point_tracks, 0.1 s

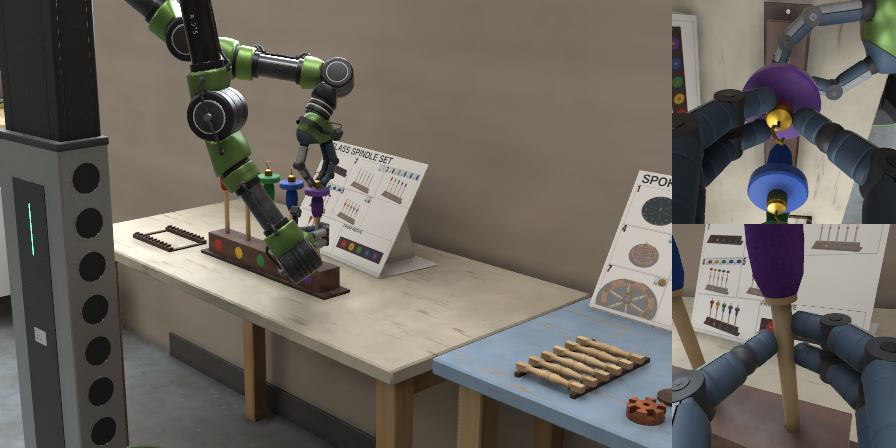R -46 15 2207, 41 -24 88, 91 11 -40, 6, tips 0 -12 145, 12 12 146, -12 12 146. L -45 -101 2179, 3 96 28, -78 19 -60, 12, tips 0 14 144, 12 -13 146, -12 -15 145. Base. Camera 740, 0 -96 -26
0: (291.2, 242.8, 2.101)
1: (309.7, 228.7, 2.212)
2: (320.1, 230.0, 2.201)
3: (0.000, -0.012, 0.145)
4: (0.012, 0.012, 0.146)
5: (-0.012, 0.012, 0.146)
10: (313.5, 126.5, 2.145)
11: (309.7, 179.9, 2.169)
12: (320.7, 177.6, 2.188)
13: (0.000, 0.014, 0.144)
14: (0.012, -0.013, 0.146)
15: (-0.012, -0.015, 0.145)
base: (0.000, 0.000, 0.000)

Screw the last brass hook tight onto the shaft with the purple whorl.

0: (284.5, 241.6, 2.110)
1: (310.6, 228.5, 2.213)
2: (317.9, 229.7, 2.203)
3: (0.000, 0.001, 0.139)
4: (0.012, 0.003, 0.143)
5: (-0.012, 0.002, 0.142)
10: (314.2, 126.4, 2.145)
11: (312.7, 180.2, 2.165)
12: (317.8, 176.9, 2.193)
14: (0.012, -0.013, 0.145)
